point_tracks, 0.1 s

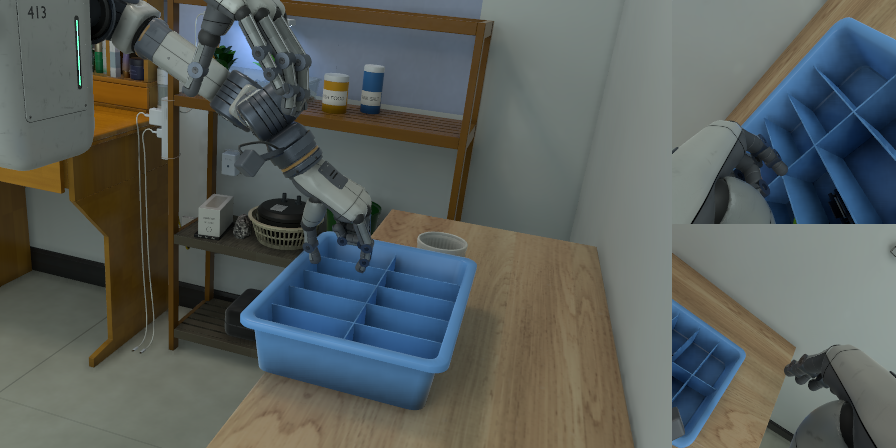R -93 -133 648, -9 93 35, 95 18 -26, 96, tips 15 -12 123, 21 106 124, 4 106 125, -13 107 122, -28 104 102. L 3 49 887, -1 87 50, -95 -16 26, 32, tips 15 -14 124, 15 -79 125, 6 -44 75, -10 -40 66, -21 -39 60. Camera 460, 9 -93 -35
0: (247.4, -35.6, 0.606)
1: (191.5, 84.4, 0.663)
2: (296.2, 99.6, 0.633)
3: (0.015, -0.012, 0.123)
4: (0.021, 0.106, 0.124)
5: (0.004, 0.106, 0.125)
6: (-0.013, 0.107, 0.122)
7: (-0.028, 0.104, 0.102)
10: (338.7, 180.1, 0.827)
11: (319.5, 254.9, 0.894)
12: (355.6, 261.7, 0.880)
13: (0.015, -0.014, 0.124)
14: (0.015, -0.079, 0.125)
15: (0.006, -0.044, 0.075)
16: (-0.010, -0.040, 0.066)
17: (-0.021, -0.039, 0.060)

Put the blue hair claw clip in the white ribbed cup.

0: (247.2, -35.7, 0.606)
1: (191.4, 84.4, 0.663)
2: (296.1, 99.6, 0.633)
10: (334.0, 204.9, 0.830)
11: (317.3, 274.1, 0.903)
12: (353.0, 281.2, 0.889)
13: (0.015, -0.013, 0.124)
16: (-0.010, -0.040, 0.067)
17: (-0.020, -0.039, 0.060)
